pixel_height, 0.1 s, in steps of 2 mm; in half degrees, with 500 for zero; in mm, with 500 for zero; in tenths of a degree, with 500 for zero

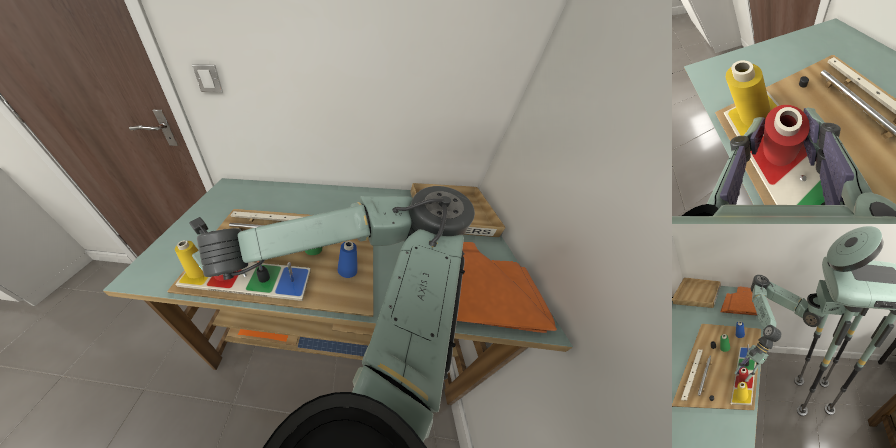R -311 435 395, -50 65 56, 70 -8 71, 48. Base. Camera 1312, 0 64 77, 100 0 0

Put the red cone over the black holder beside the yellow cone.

R216254437500500500518 B500500500
